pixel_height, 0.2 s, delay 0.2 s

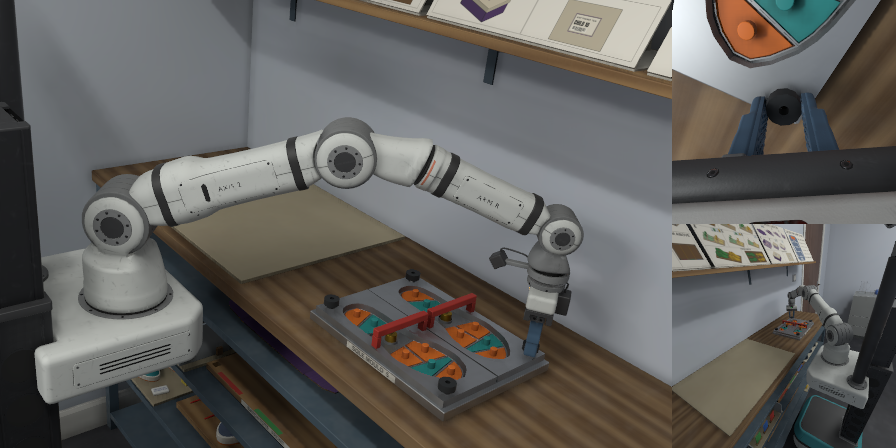R 410 709 1133, 0 100 0, 33 0 94, 29. Base. Camera 763, 4 41 91, 100 -9 0

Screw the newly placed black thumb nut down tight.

R531343054500504500471 B500500500
